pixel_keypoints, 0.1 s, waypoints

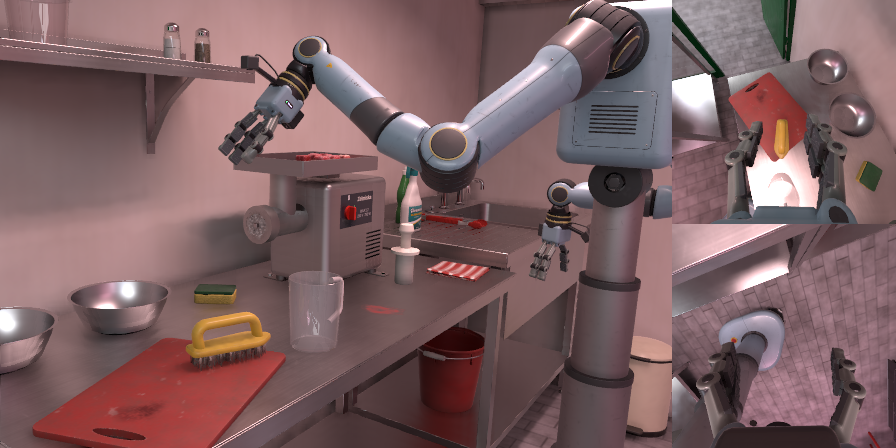R 586 139 1653, -5 97 24, 79 -11 61, 104. L -170 -119 1056, -56 79 -24, -58 -17 80, 55. Camera 1311, 4 -98 -18

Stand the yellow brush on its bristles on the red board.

R717518502698587501724576501 L442332502393405502412412502
